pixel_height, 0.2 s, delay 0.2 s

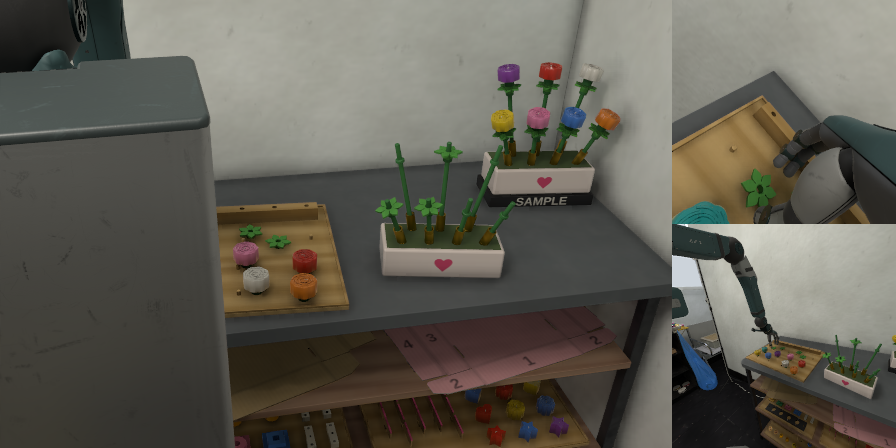R -328 623 1006, 5 100 1, -24 0 97, 43, tips 15 18 125, 24 76 125, 7 76 125. Base. Camera 669, 1 51 86, 100 -2 0

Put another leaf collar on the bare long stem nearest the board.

R136242025500500500486t500508500i500494500m500493500 B500500500
